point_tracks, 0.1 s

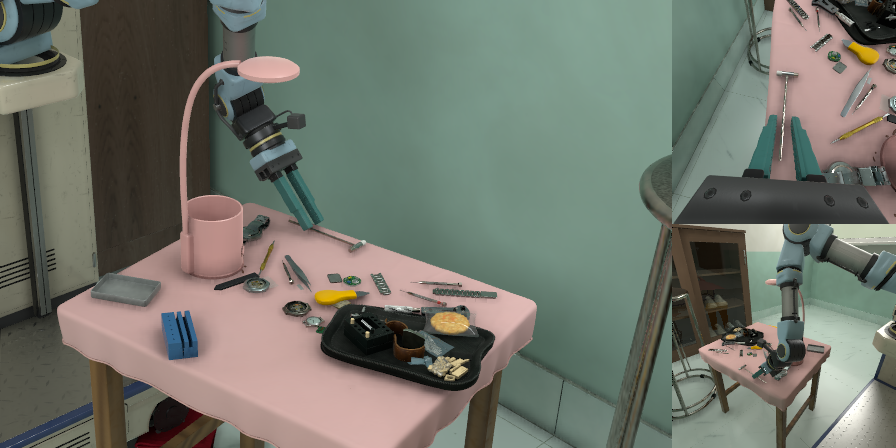R -43 -7 1784, 50 86 0, -60 35 -72, 20. Camera 825, 4 -89 -45
0: (274.1, 157.9, 1.785)
1: (316.7, 214.9, 1.799)
2: (302.2, 222.9, 1.770)

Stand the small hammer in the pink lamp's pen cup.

0: (274.2, 159.9, 1.786)
1: (316.8, 216.8, 1.800)
2: (302.3, 224.9, 1.771)
